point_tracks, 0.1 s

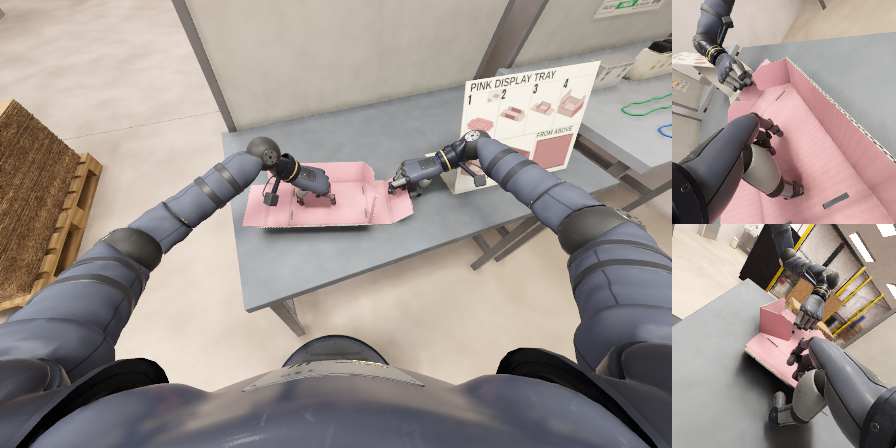R 189 -82 687, -32 56 77, -93 -5 -35, 28, tips 16 17 107, 16 76 108, 6 44 74, -10 40 66, -21 39 60. L -55 -64 685, 0 40 91, -100 2 -1, 53, tips 15 -1 125, 15 -94 126, 6 -44 74, -10 -40 66, -21 -39 59. Base. Camera 555, 0 -55 -84
0: (424.0, 164.8, 0.595)
1: (405.8, 196.0, 0.695)
2: (392.2, 194.5, 0.678)
3: (0.016, 0.017, 0.107)
4: (0.016, 0.076, 0.108)
5: (0.006, 0.044, 0.074)
6: (-0.010, 0.040, 0.066)
7: (-0.021, 0.039, 0.060)
10: (313.0, 177.8, 0.575)
11: (304.1, 201.6, 0.685)
12: (328.8, 201.3, 0.685)
13: (0.015, -0.001, 0.125)
14: (0.015, -0.094, 0.126)
15: (0.006, -0.044, 0.074)
16: (-0.010, -0.040, 0.066)
17: (-0.021, -0.039, 0.059)
base: (0.000, 0.000, 0.000)

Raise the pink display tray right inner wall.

0: (408.6, 166.8, 0.602)
1: (395.2, 197.4, 0.704)
2: (381.0, 196.5, 0.689)
3: (0.016, 0.017, 0.106)
4: (0.016, 0.076, 0.107)
5: (0.006, 0.044, 0.075)
7: (-0.021, 0.039, 0.059)
10: (312.2, 185.1, 0.600)
11: (305.3, 207.8, 0.707)
12: (324.3, 207.8, 0.709)
13: (0.018, -0.003, 0.125)
14: (0.019, -0.086, 0.127)
17: (-0.021, -0.039, 0.060)
